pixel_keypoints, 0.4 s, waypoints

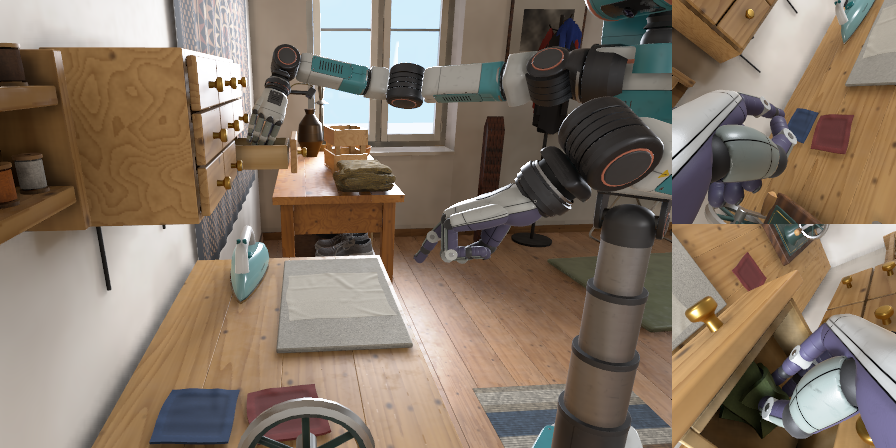R -177 -194 1134, -37 85 38, 8 43 -90, 11, tips 19 33 123, 22 60 122, 4 59 124, -12 58 119, -27 76 107. L 158 67 571, -15 93 32, 85 29 -44, 0, tips 33 -78 94, 29 -110 116, 5 -29 74, -8 -26 69, -19 -28 64. Camera 570, 0 -95 -31

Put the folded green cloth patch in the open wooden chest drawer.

R442323510429391496429393504t499503499i500497499m500499500l500500500 L649442499632582499617574499t500500500i500501500m500500500r500500501l501499500
